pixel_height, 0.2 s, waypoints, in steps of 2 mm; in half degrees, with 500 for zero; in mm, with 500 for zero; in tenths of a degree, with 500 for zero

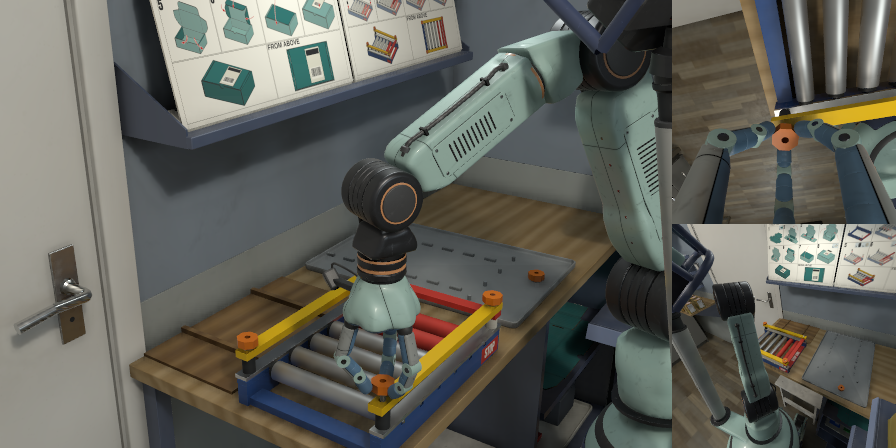R 54 556 860, 1 100 -1, 97 -1 23, 26, tips 0 -20 146, 19 11 146, -18 11 147. Base. Camera 1527, 0 37 93, 100 1 0

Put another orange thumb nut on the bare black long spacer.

R381383483500500500485t500506498i492496497m509495496 B500500500
